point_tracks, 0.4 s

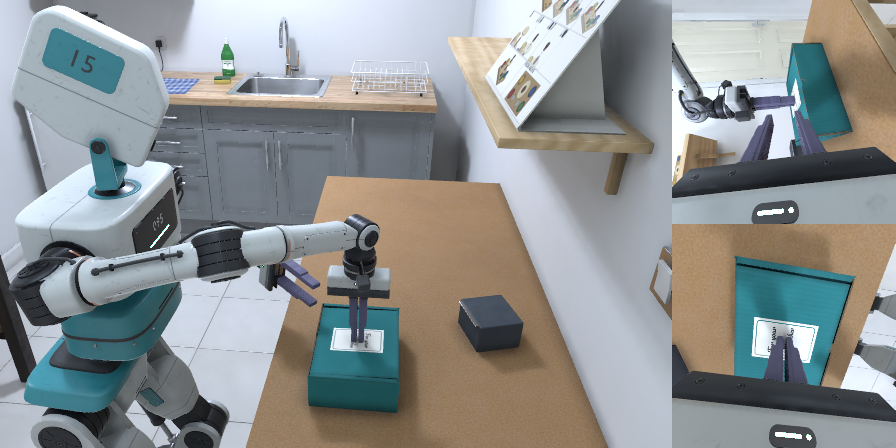R 48 245 1199, 0 88 47, -99 -5 9, 4. L -57 161 1273, 70 45 -56, -16 86 49, 40. Base. Camera 1673, 0 -88 -47
0: (357.8, 289.2, 1.143)
1: (362.1, 334.5, 1.198)
2: (351.3, 333.8, 1.200)
10: (278.0, 266.5, 1.340)
11: (309.1, 301.7, 1.288)
12: (312.5, 281.3, 1.258)
base: (0.000, 0.000, 0.000)

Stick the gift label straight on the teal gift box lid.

0: (351.5, 285.2, 1.139)
1: (356.6, 330.9, 1.194)
2: (344.3, 330.1, 1.196)
10: (278.1, 266.5, 1.340)
11: (309.2, 301.8, 1.288)
12: (312.7, 281.4, 1.258)
